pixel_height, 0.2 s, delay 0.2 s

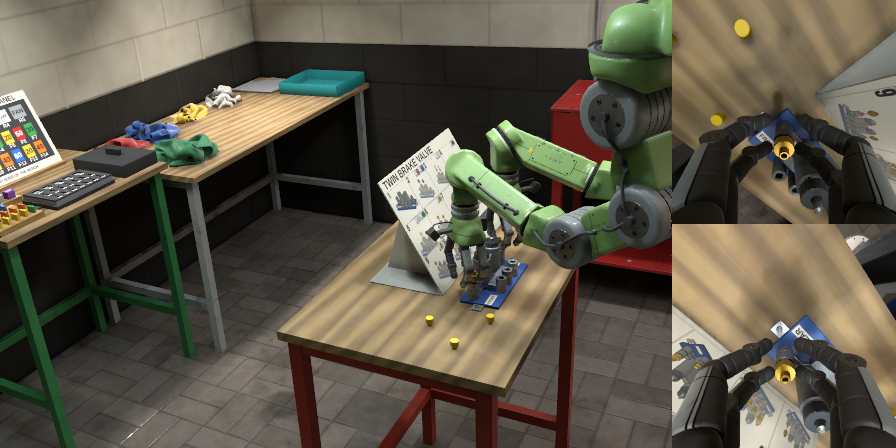R 343 814 1634, 0 100 0, 31 0 -95, 22, tips 18 -19 146, 18 19 146, -18 20 146, -18 -19 146. L 222 814 1468, 0 100 0, -32 0 95, 28, tips 19 23 146, 18 -22 146, -18 -21 147, -18 21 147. Base. Camera 882, -4 41 91, 100 9 0

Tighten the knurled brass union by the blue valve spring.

R498237068499391501504t500498501i500502501m500502500r500498501 L471277067500390500501t500500500i500499501m500499500r500501500 B500500500
